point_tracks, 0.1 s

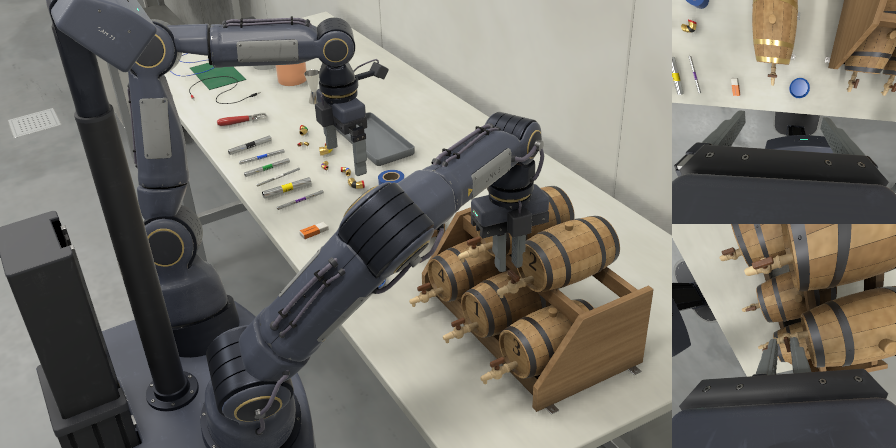R 278 59 1351, 10 82 56, 96 -23 17, 18. L 18 -129 1568, 9 83 56, 44 47 -77, 110. Camera 1887, -9 -82 -56
0: (508.9, 196.7, 1.284)
1: (496.8, 262.2, 1.348)
2: (518.6, 256.6, 1.354)
10: (339.0, 95.6, 1.501)
11: (360.8, 168.5, 1.518)
12: (329.6, 140.3, 1.618)

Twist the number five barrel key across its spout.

0: (491.1, 179.6, 1.311)
1: (478.5, 241.3, 1.383)
2: (502.0, 242.4, 1.374)
10: (338.9, 95.6, 1.501)
11: (360.8, 168.6, 1.518)
12: (329.7, 140.3, 1.618)
